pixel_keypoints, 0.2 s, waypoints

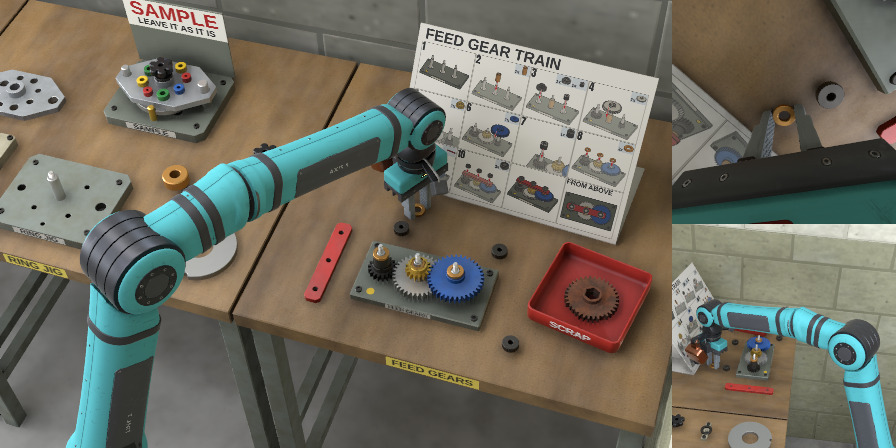R 148 -32 2033, 8 64 77, -77 53 -36, 27. Camera 1565, -8 -64 -77

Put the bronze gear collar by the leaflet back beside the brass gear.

R578387488588449487570463490
